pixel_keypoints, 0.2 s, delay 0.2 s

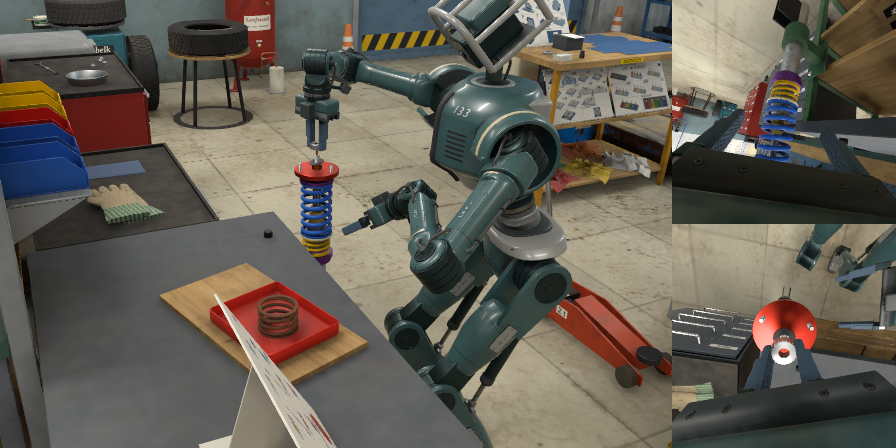R -49 -204 1770, -2 90 44, 74 31 -60, 30. L 65 -3 1757, -62 29 73, -65 33 -68, 105. Base. Camera 1602, 2 -90 -43

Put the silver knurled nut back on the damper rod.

R480313501474378500486384503 L557475500 B500500500
